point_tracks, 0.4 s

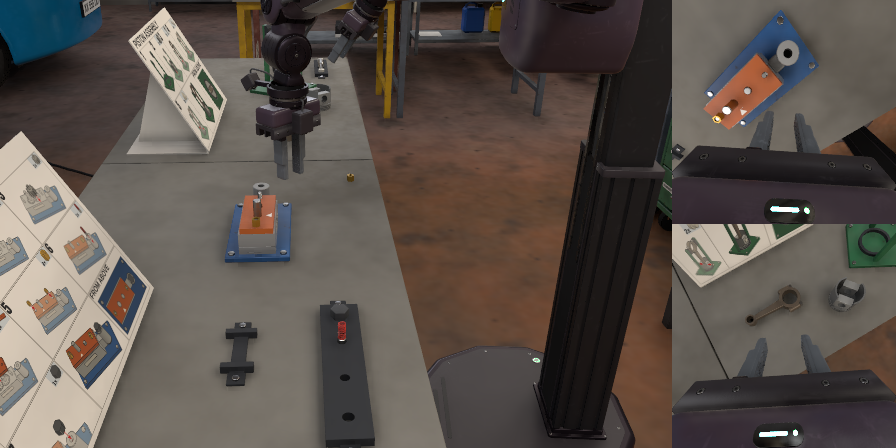R 5 -410 1612, -50 64 58, 40 -42 81, 45. L -81 -97 1182, 0 89 45, 68 -33 66, 27. Base. Camera 576, 0 -89 -46
0: (363.2, 12.4, 1.543)
1: (331.7, 56.4, 1.586)
2: (342.3, 50.6, 1.638)
10: (287.2, 102.3, 1.128)
11: (298.9, 164.4, 1.197)
12: (279.7, 171.9, 1.167)
base: (0.000, 0.000, 0.000)

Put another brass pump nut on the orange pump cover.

0: (363.3, 12.2, 1.543)
1: (331.9, 56.1, 1.586)
2: (342.5, 50.3, 1.639)
10: (309.1, 94.8, 1.187)
11: (312.0, 153.1, 1.263)
12: (308.4, 162.4, 1.221)
